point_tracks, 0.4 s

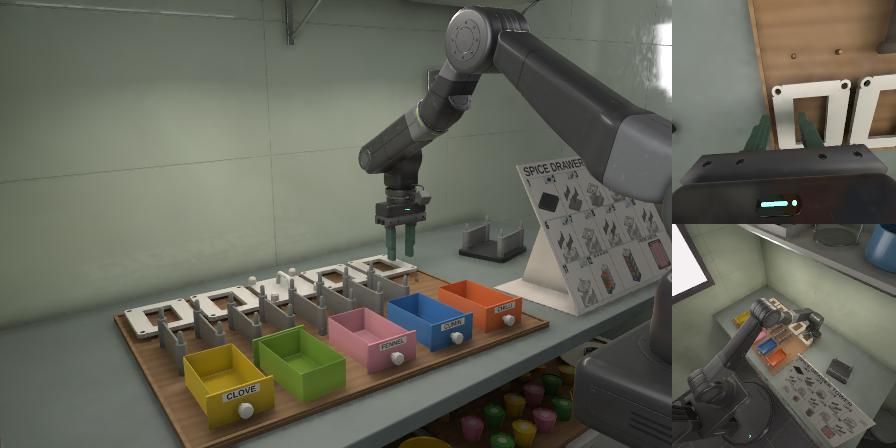R 148 67 1236, 2 97 23, -85 14 -51, 40. Base. Camera 410, -3 -97 -24
0: (399.8, 200.7, 1.208)
1: (409.8, 249.8, 1.251)
2: (389.1, 254.3, 1.220)
base: (0.000, 0.000, 0.000)

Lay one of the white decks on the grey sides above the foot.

0: (400.1, 208.7, 1.212)
1: (410.1, 257.3, 1.255)
2: (389.5, 262.0, 1.225)
